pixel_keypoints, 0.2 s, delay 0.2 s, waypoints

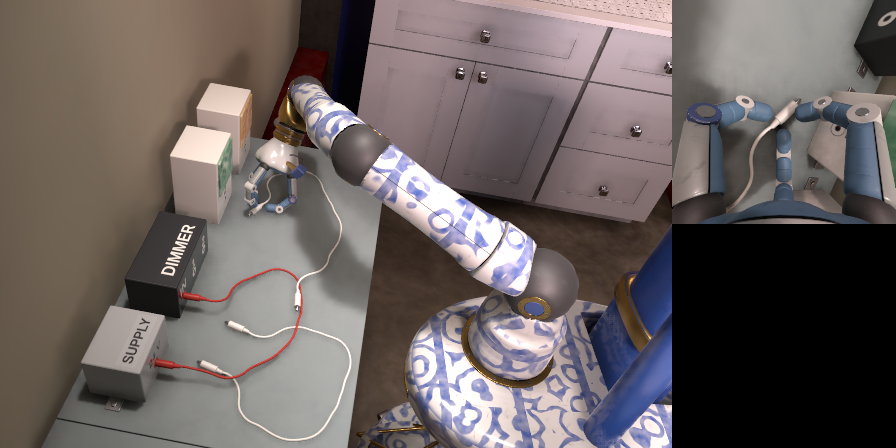R -163 -36 1295, -41 89 21, -91 -39 -15, 27, tips 0 -22 133, 18 11 133, -19 10 133. Base. Camera 904, 11 -71 -70

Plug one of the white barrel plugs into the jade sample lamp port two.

R444399503430482503413471504t500506500i496497500m504498500 B501500500
